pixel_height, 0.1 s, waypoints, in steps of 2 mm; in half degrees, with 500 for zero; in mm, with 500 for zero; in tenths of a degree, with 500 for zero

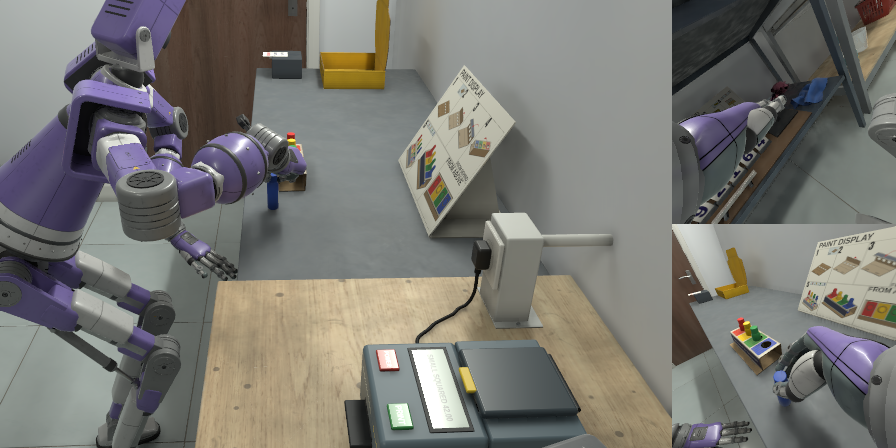R -120 626 1383, -39 77 51, 80 0 60, 14, tips 15 32 124, 24 62 126, 6 61 125, -10 40 59. L -333 1012 1538, 19 98 -10, -87 22 44, 29, tips 56 -104 74, 27 -143 97, 4 -153 102, -18 -145 98. Base. Camera 1566, 1 47 88, 100 -3 0

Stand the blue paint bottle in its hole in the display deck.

R277155489500502500486t501513497i499494498m500494498r500501498 L200280278500500500501t500500500i500500500m500500500r500500500 B500500500
